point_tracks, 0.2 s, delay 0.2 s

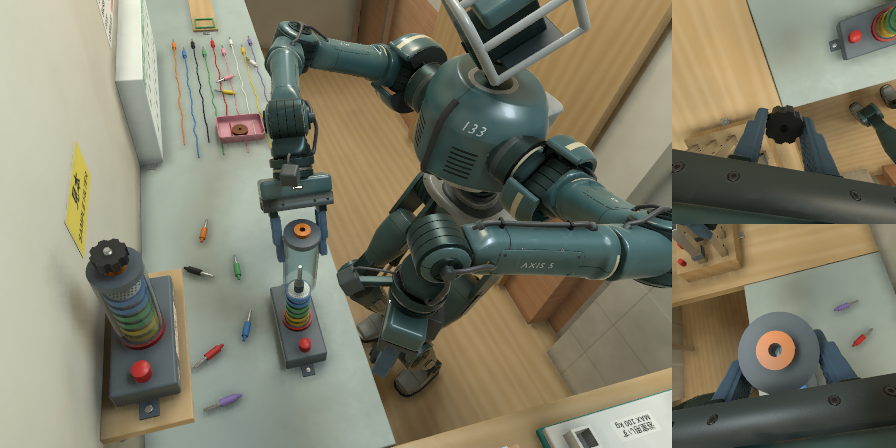R -55 43 758, 9 97 21, -96 14 -25, 59. L 67 182 651, -23 75 63, 25 -58 78, 35. Base. Camera 856, 9 -66 -74
0: (292.7, 176.2, 0.732)
1: (324.2, 245.7, 0.768)
2: (277.0, 253.4, 0.748)
10: (411.5, 298.2, 0.576)
11: (386.3, 338.3, 0.672)
12: (379.6, 369.8, 0.629)
base: (0.000, 0.000, 0.000)

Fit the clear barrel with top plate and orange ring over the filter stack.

0: (291.4, 194.2, 0.763)
1: (319.6, 260.6, 0.798)
2: (278.7, 267.6, 0.780)
10: (411.5, 298.1, 0.576)
11: (384.3, 347.8, 0.659)
12: (381.9, 359.3, 0.643)
